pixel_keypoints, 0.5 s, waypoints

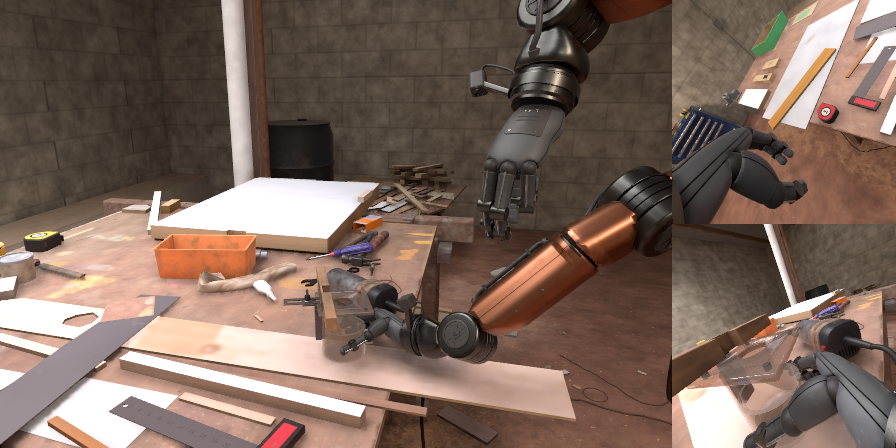R 15 191 837, -94 34 10, 0 -29 96, 81, tips 12 -11 103, 18 87 105, 4 89 105, -11 90 102. L 174 -3 495, 9 92 39, 59 -36 72, 30, tips 13 -18 104, 20 -61 105, 6 -61 105, -9 -34 55. Camera 1175, -1 -96 -28

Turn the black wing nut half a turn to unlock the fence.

R585622497520677500518636494t500501500i500502499m500500500r500500500 L674317500677481503658509497t500500500i500499500m500500500r500500500
